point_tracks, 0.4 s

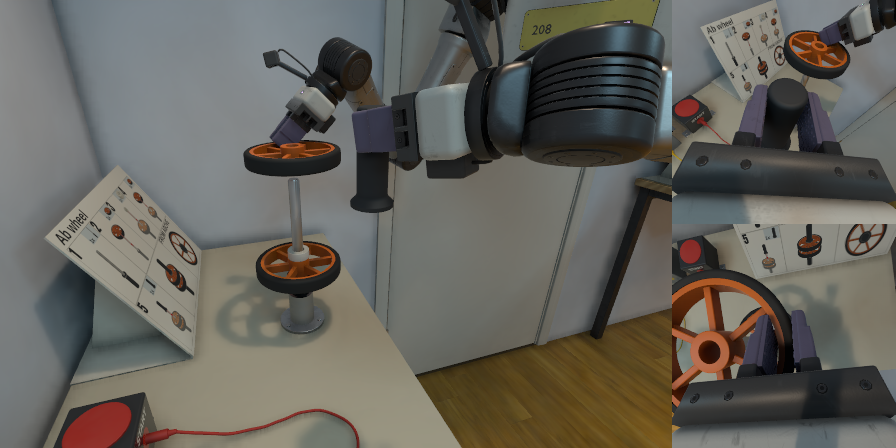R -97 -152 652, -65 75 11, -30 -38 88, 18. L 44 -96 358, -72 -9 69, 68 -31 67, 33. Base. Camera 475, -1 -91 -40
0: (324.4, 87.3, 0.639)
1: (283.5, 141.4, 0.635)
2: (280.0, 137.6, 0.668)
10: (503.3, 112.6, 0.275)
11: (393.6, 124.6, 0.376)
12: (362.0, 131.3, 0.341)
base: (0.000, 0.000, 0.000)

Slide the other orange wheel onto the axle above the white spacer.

0: (326.0, 99.4, 0.647)
1: (284.2, 151.3, 0.652)
2: (282.6, 149.1, 0.670)
10: (503.5, 112.4, 0.275)
11: (384.5, 126.4, 0.365)
12: (372.5, 128.9, 0.351)
